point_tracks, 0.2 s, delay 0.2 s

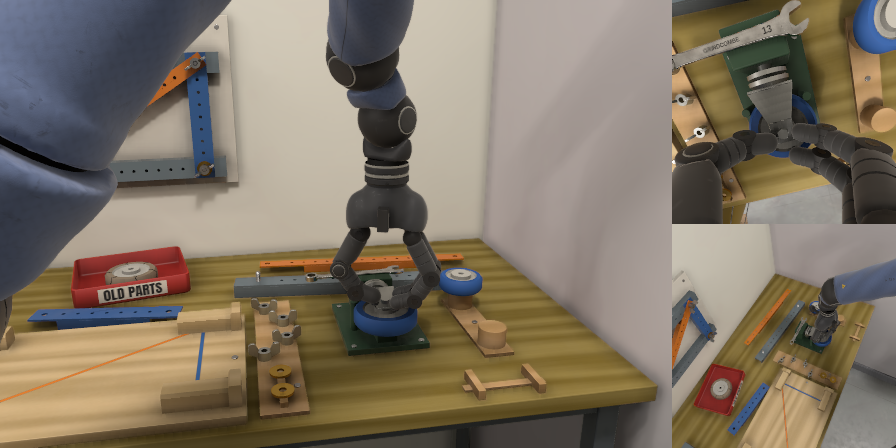R 72 114 847, 2 96 29, 98 4 -18, 14, tips 0 -19 158, 15 18 160, -15 17 160. Base. Camera 434, -2 -95 -30
0: (385.4, 222.0, 0.812)
1: (373.2, 301.1, 0.850)
2: (396.6, 302.5, 0.844)
3: (0.000, -0.019, 0.158)
4: (0.015, 0.018, 0.160)
5: (-0.015, 0.017, 0.160)
base: (0.000, 0.000, 0.000)

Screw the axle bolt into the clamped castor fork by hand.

0: (387.5, 222.9, 0.811)
1: (375.0, 303.0, 0.846)
2: (398.6, 302.1, 0.847)
